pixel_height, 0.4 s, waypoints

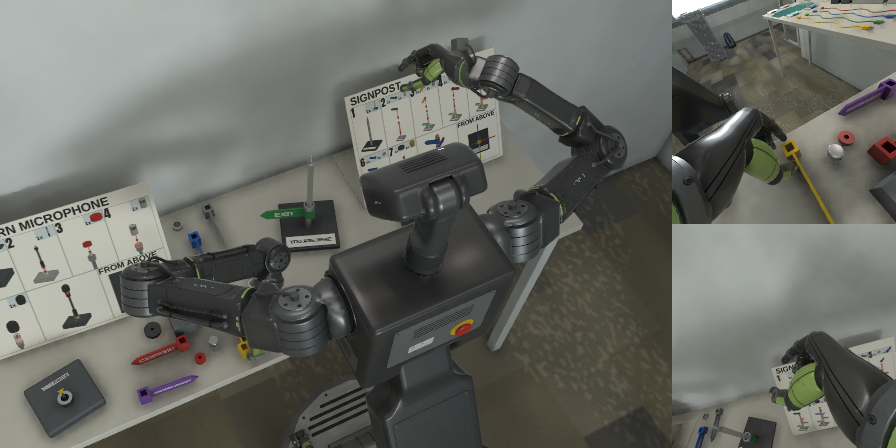R 202 1162 1157, -77 64 -2, -2 0 100, 27, tips 15 18 124, 15 76 126, 6 44 74, -10 40 66, -21 39 59. L -119 1558 716, -36 93 -12, -31 0 95, 20, tips 14 -22 124, 15 -72 125, 6 -43 74, -10 -40 66, -22 -39 60. Base. Camera 1590, 4 83 56, 100 -5 0

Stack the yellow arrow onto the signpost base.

R404076428500500500501t500500500i500501500m500500500r500501499l500500500 L247346026500500500501t500501500i499499500m500500500r500500500l500500500 B500500500
